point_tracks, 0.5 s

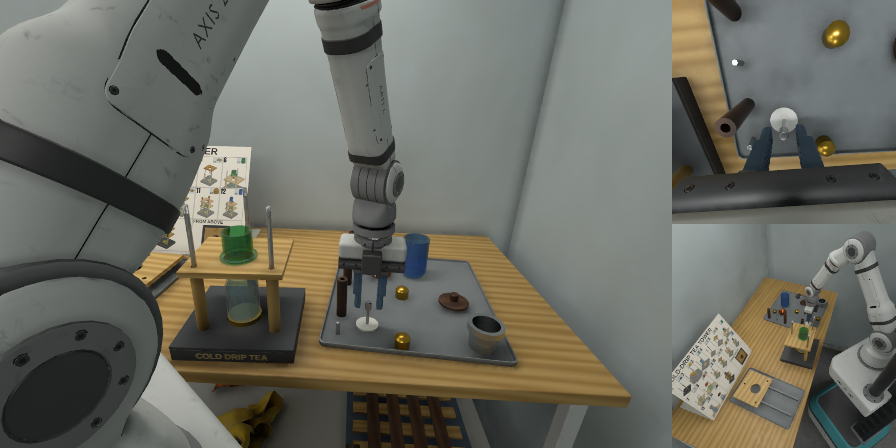R 60 139 617, -2 93 37, 99 6 -9, 28. Base. Camera 414, 2 -93 -37
0: (371.8, 239.1, 0.573)
1: (354.5, 298.3, 0.620)
2: (381.1, 300.5, 0.615)
base: (0.000, 0.000, 0.000)

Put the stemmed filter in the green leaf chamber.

0: (371.2, 242.1, 0.575)
1: (361.7, 301.4, 0.620)
2: (372.8, 302.3, 0.619)
